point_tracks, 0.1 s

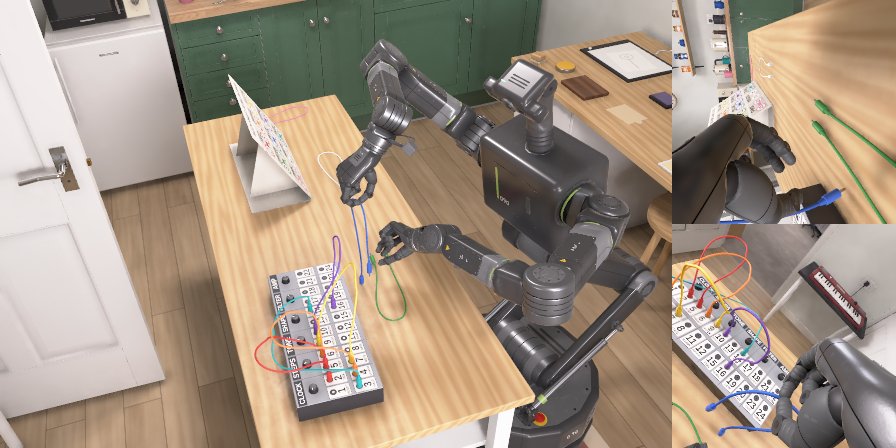R 53 -45 1519, 7 77 63, -88 35 -33, 0, tips 17 40 107, 19 51 108, 7 45 63, -10 43 56, -22 42 51. L 120 81 1664, -70 54 47, -3 64 -77, 24, tips 15 -27 124, 24 -67 125, 6 -67 125, -9 -40 66, -21 -39 60. Base. Camera 1213, -6 -77 -63
0: (355.1, 160.6, 1.443)
1: (361.3, 202.1, 1.522)
2: (353.9, 205.0, 1.515)
3: (0.017, 0.040, 0.107)
4: (0.019, 0.051, 0.108)
5: (0.007, 0.045, 0.063)
6: (-0.010, 0.043, 0.056)
7: (-0.022, 0.042, 0.051)
10: (417.4, 229.7, 1.608)
11: (382.1, 260.7, 1.647)
12: (381.6, 249.1, 1.681)
13: (0.015, -0.027, 0.124)
14: (0.024, -0.067, 0.125)
15: (0.006, -0.067, 0.125)
16: (-0.009, -0.040, 0.066)
17: (-0.021, -0.039, 0.060)
base: (0.000, 0.000, 0.000)

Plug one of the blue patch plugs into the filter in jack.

0: (355.1, 160.7, 1.443)
1: (361.3, 202.0, 1.522)
2: (353.9, 204.9, 1.515)
3: (0.021, 0.061, 0.092)
4: (0.024, 0.032, 0.092)
6: (-0.011, 0.042, 0.056)
7: (-0.021, 0.042, 0.051)
13: (0.015, -0.026, 0.124)
14: (0.024, -0.066, 0.125)
15: (0.006, -0.066, 0.125)
